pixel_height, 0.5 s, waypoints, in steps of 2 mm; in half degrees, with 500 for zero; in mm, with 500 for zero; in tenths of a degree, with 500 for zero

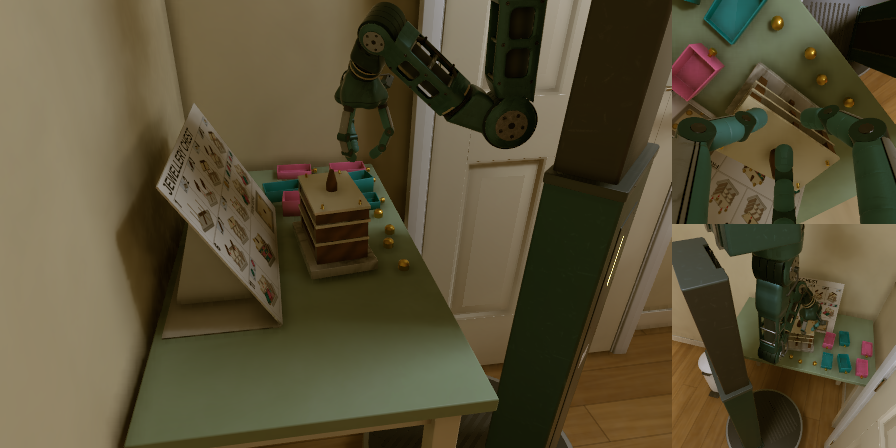R 45 338 894, -1 100 -1, 39 -1 -92, 36, tips 0 -26 152, 23 13 152, -23 13 152. Base. Camera 1331, 0 49 87, 100 1 0

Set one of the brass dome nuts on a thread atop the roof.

R384167470501562499501t500500500i500500500m500500500 B500500500
